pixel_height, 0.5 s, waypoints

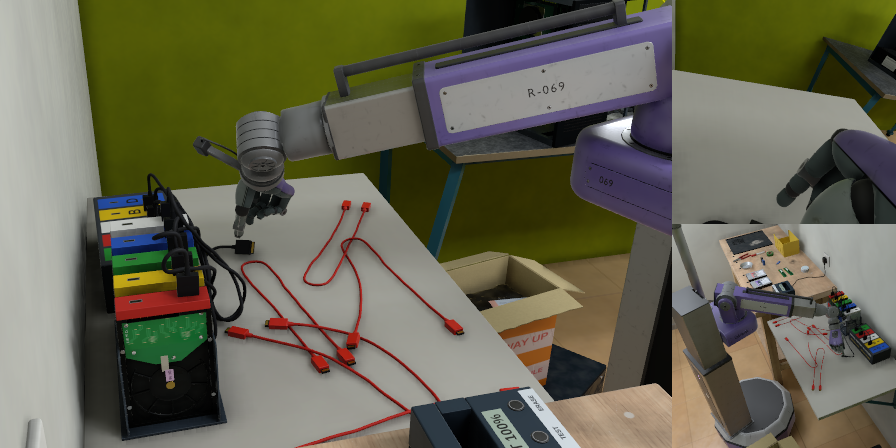R -138 545 1138, -30 95 8, 29 1 96, 15, tips 15 24 122, 15 71 123, 6 36 87, -9 32 79, -18 32 70. Base. Camera 604, 1 43 90, 100 -2 0

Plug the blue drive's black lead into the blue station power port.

R243244018500492500501t500500500i500500500r500500499l500500500 B500500500
